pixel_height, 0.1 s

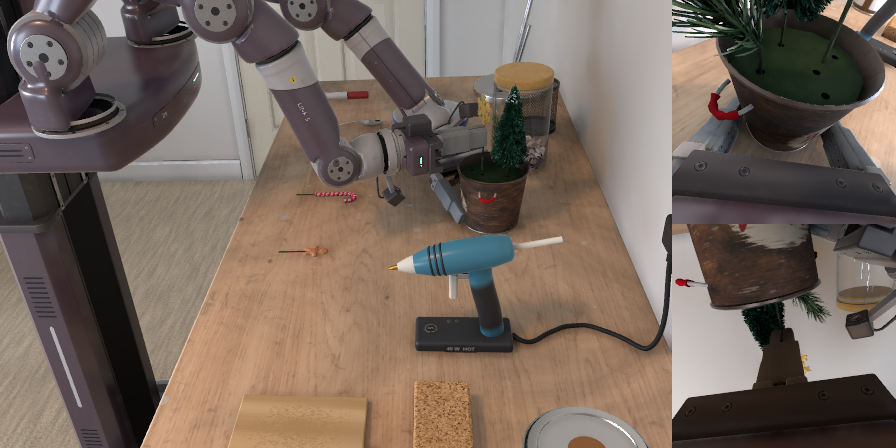R 180 462 984, 97 0 24, -24 0 97, 1. L 199 592 997, 36 45 -82, -91 0 -41, 89. Camera 614, -4 52 85, 100 8 0

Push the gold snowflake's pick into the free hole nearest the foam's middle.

R477138148500500500499 L484204022500500500496
